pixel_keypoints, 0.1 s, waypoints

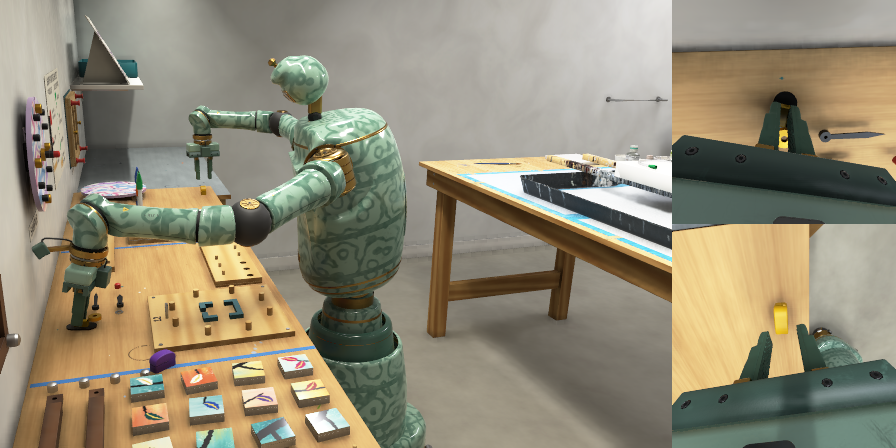R -485 -177 2284, -2 96 28, 89 -10 44, 32. L -506 184 1225, -24 94 25, -8 -28 96, 11. Base. Camera 557, 3 -96 -28

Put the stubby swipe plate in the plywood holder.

R367378500361428500375426500 L250555492244636488241643497 B500500500
